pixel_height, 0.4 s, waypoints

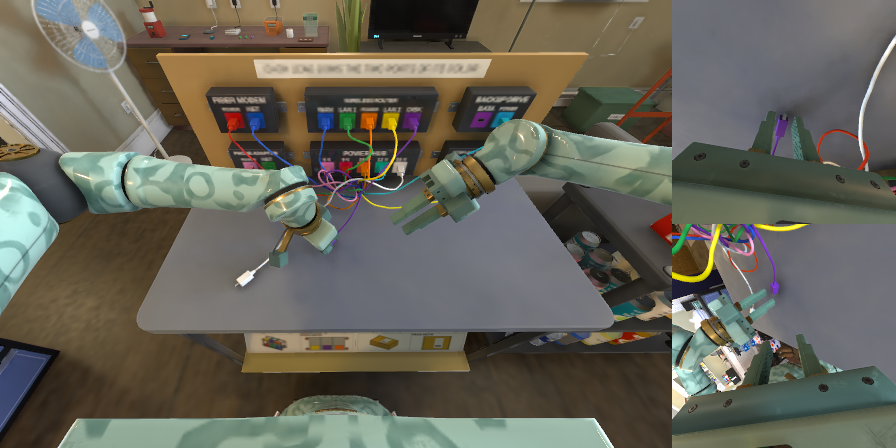R 129 346 280, -73 67 -16, 67 74 3, 34. L -32 444 298, 20 96 21, -74 0 67, 24. Base. Head 0 51. Camera 477, 0 78 63, 100 0 0

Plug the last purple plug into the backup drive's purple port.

R403222131 L321247014501501500500 B500500500 E500500
